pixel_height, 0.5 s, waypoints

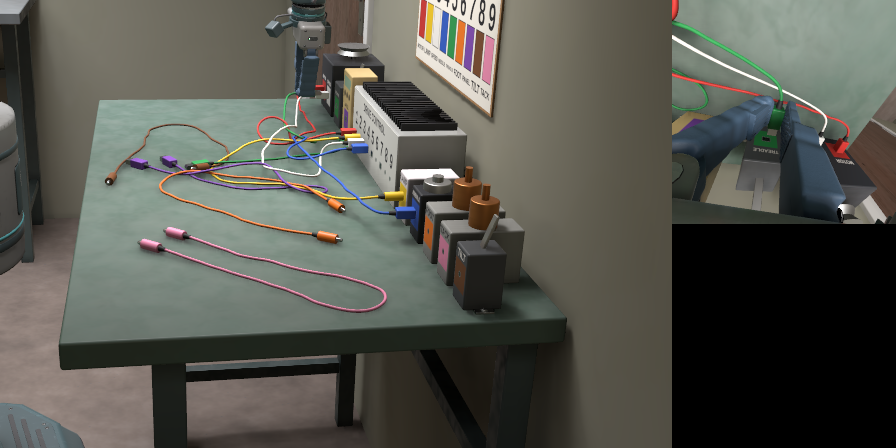R -47 447 1882, -3 99 13, -21 -14 97, 15. Base. Camera 520, 1 36 93, 100 -4 0

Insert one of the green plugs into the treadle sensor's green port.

R313101046501504499485 B500500500
